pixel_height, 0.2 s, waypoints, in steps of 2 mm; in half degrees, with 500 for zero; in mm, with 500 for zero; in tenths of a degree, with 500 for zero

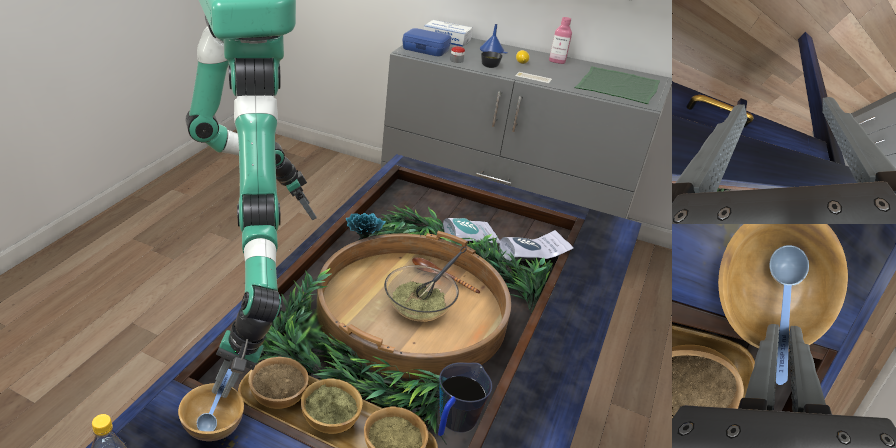R -199 1081 984, -36 93 -4, -92 -35 16, 11. L -43 1186 1861, 46 88 14, -29 0 96, 80. Base. Camera 1941, 2 56 83, 100 -4 0

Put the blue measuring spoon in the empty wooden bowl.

R220388430500500500515 L308208377 B500500500
